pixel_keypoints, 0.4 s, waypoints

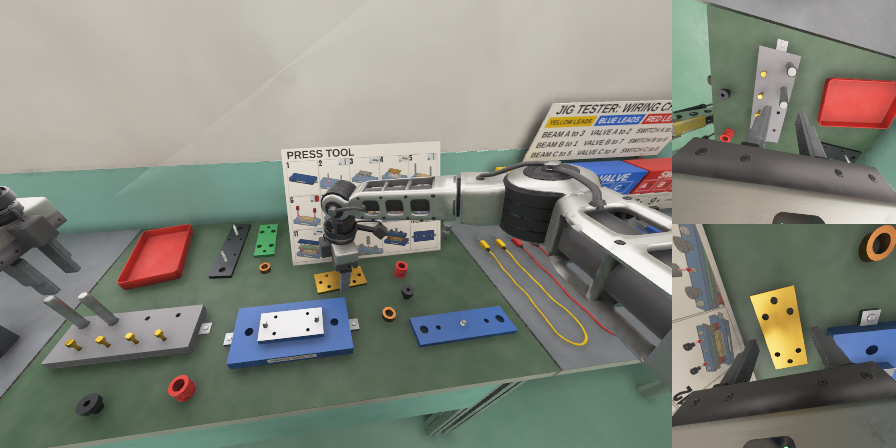R 10 119 562, 0 78 62, 24 60 -76, 74. L -460 87 381, 0 78 62, -12 -62 78, 34. Base. Camera 476, 0 -78 -62

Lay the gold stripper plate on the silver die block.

R503525524499557519508601522 L157491501 B500500500
